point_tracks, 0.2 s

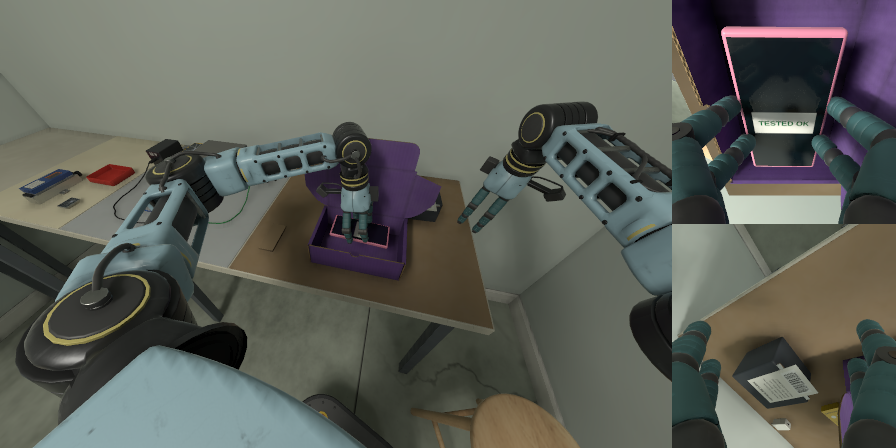R 356 -44 542, 6 49 87, -69 65 -32, 112, tips 19 -66 131, 19 66 131, -19 66 131, -19 -66 131. L 61 8 574, 15 71 68, 24 -70 67, 66, tips 19 41 131, 19 -41 131, -19 -33 131, -19 33 131. Base. Camera 511, 0 -70 -72
0: (513.2, 170.2, 0.438)
1: (494.7, 188.4, 0.563)
2: (468.6, 222.5, 0.521)
3: (0.019, -0.066, 0.131)
4: (0.019, 0.066, 0.131)
5: (-0.019, 0.066, 0.131)
6: (-0.019, -0.066, 0.131)
10: (354.7, 187.7, 0.492)
11: (361.7, 214.9, 0.603)
12: (355.9, 238.7, 0.545)
13: (0.019, 0.041, 0.131)
14: (0.019, -0.041, 0.131)
15: (-0.019, -0.033, 0.131)
16: (-0.019, 0.033, 0.131)
base: (0.000, 0.000, 0.000)

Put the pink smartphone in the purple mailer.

10: (349.5, 201.3, 0.529)
11: (359.6, 226.2, 0.633)
12: (354.9, 245.7, 0.585)
13: (0.019, 0.027, 0.129)
14: (0.019, -0.019, 0.128)
15: (-0.019, -0.023, 0.130)
16: (-0.019, 0.023, 0.130)
